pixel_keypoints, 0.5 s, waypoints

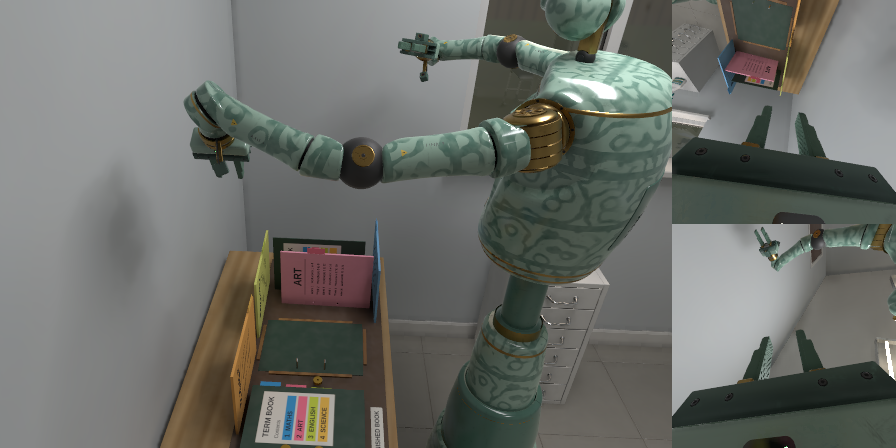R 213 -526 1588, -50 20 -84, 85 29 -43, 34. L -226 -112 1146, 0 47 88, -100 -6 3, 34. Base. Camera 1193, 3 -85 -52

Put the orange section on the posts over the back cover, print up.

R580298539 L388455562 B500500500
